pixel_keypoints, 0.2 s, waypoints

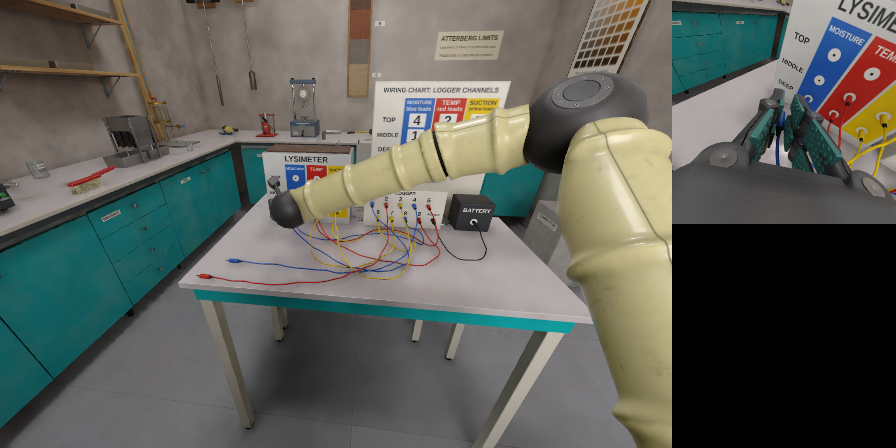R -170 -55 790, -29 -9 95, 95 -15 28, 12. Base. Camera 1319, 0 -88 -47

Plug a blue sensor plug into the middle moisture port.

R440462526444461534451461524 B500500500
